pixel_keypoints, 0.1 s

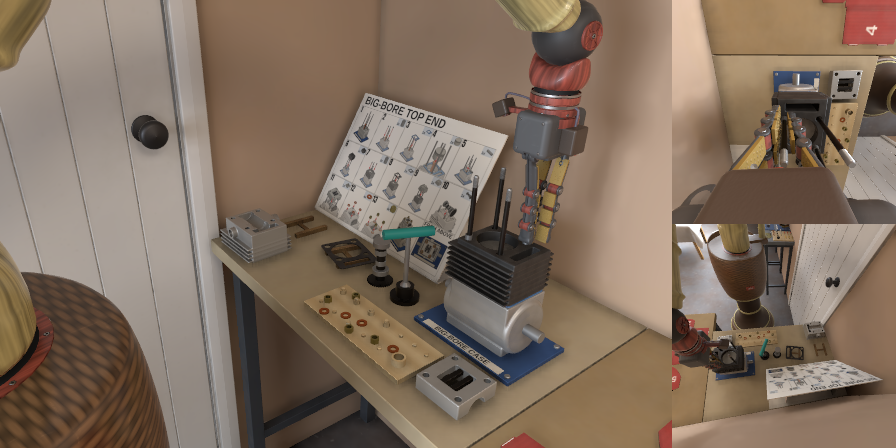R 291 7 822, 0 90 44, -79 27 -55, 10. Base. Camera 562, 0 -90 -44

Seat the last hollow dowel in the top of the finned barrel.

R706390499697503496689508503 B500500500
